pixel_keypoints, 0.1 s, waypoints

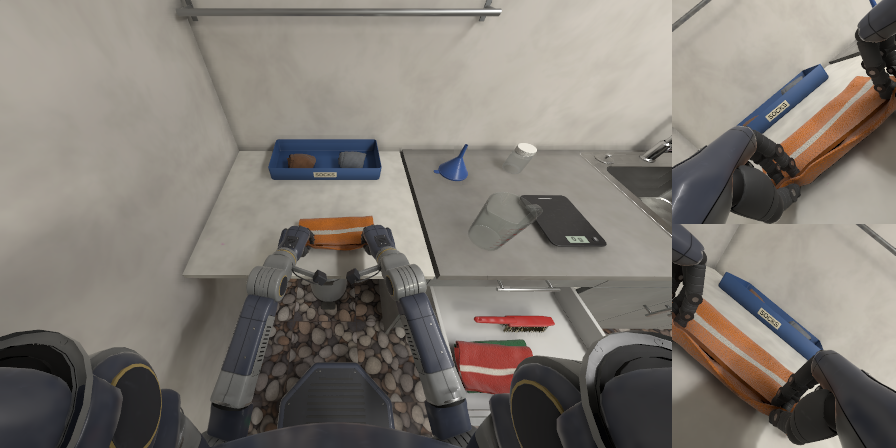R 92 58 694, -10 21 97, -16 -97 19, 2, tips 16 36 125, 21 51 126, 5 53 126, -13 48 121, -27 49 109. L -89 62 692, 10 22 97, -17 97 -20, 2, tips 19 -36 124, 27 -53 125, 4 -54 126, -13 -48 121, -27 -49 110. Base. Head 0 52. Camera 883, 0 -62 -79

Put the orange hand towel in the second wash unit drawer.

R539514490529527493529520491t503533484i499480490m500490494r500499500l500501500 L459515490470528493470522490t500471487i493516492m500512494r500500500l499500500 B500500500 E502500
